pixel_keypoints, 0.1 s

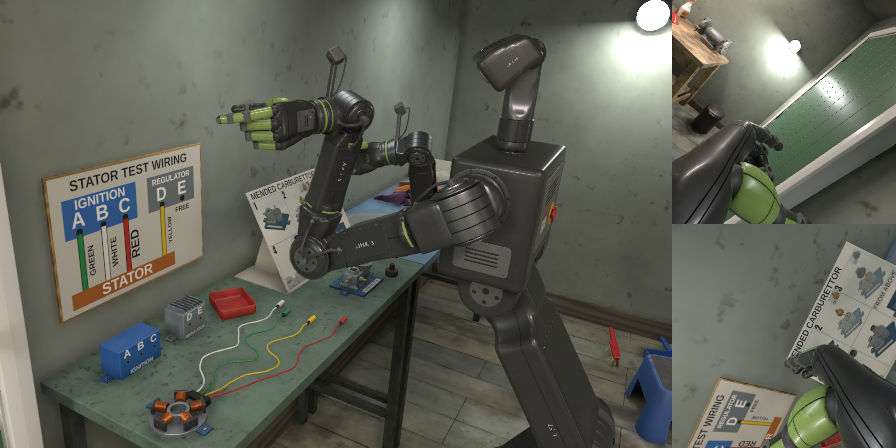R -19 -171 1388, -95 12 -28, -28 1 96, 96, tips 15 -12 123, 21 106 124, 4 106 125, -13 107 122, -28 104 102. L -172 -181 929, -100 0 6, 6 -35 93, 59, tips 15 4 124, 16 -97 125, 6 -44 75, -10 -40 66, -21 -39 60. Base. Camera 1511, 6 -94 -35

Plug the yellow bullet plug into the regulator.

R536390500 L462335512398334511387339525t500490495i500513490m500501500r500500500l500500500 B500500500
